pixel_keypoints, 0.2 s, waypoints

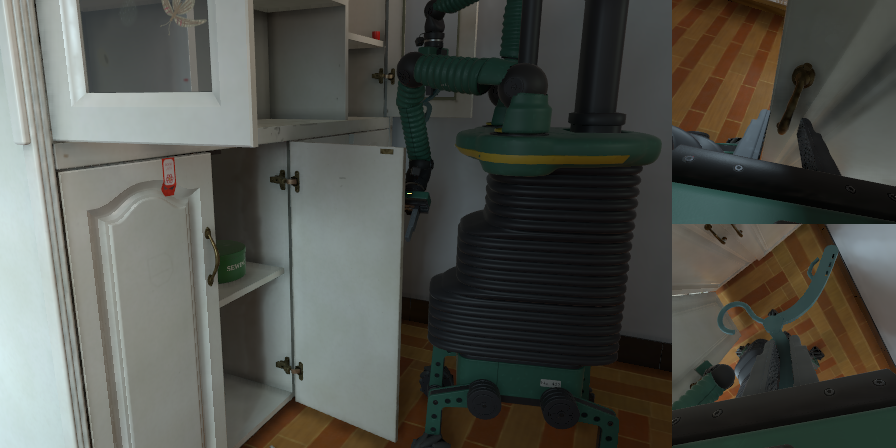R 330 -454 1784, 0 97 23, 74 -16 65, 17. L 182 32 1471, -31 82 -48, -90 -9 42, 36. Base. Camera 1031, 0 -97 -23

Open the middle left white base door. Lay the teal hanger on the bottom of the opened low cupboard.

R596247500593302503597302497 L574449500554499505573502504 B500500500
